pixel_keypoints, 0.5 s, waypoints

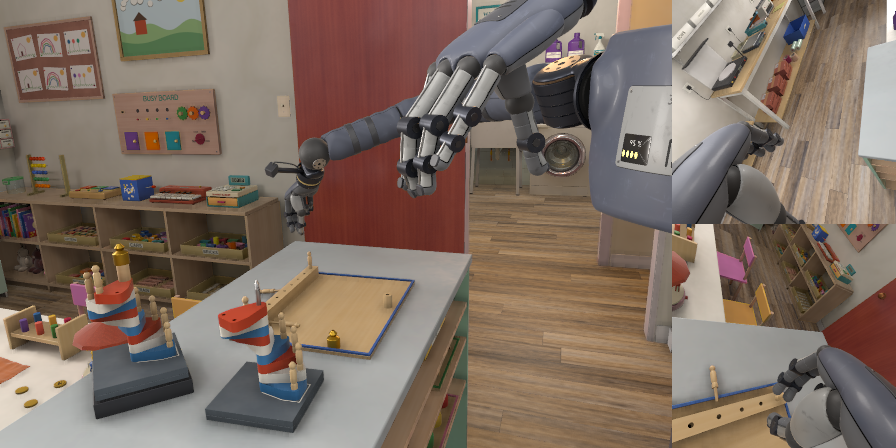R -97 10 1351, 6 97 25, -45 -19 87, 19, tips 15 30 124, 23 64 125, 6 64 125, -10 40 66, -21 39 60. L 114 -45 430, 5 96 26, 95 -13 30, 96, tips 15 12 123, 21 -106 124, 4 -106 125, -13 -107 122, -28 -104 102. Base. Camera 541, -5 -96 -26

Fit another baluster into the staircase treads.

R468468577474535575469528579t500499500i500501500m500500500r500500500l500500500 L641180500
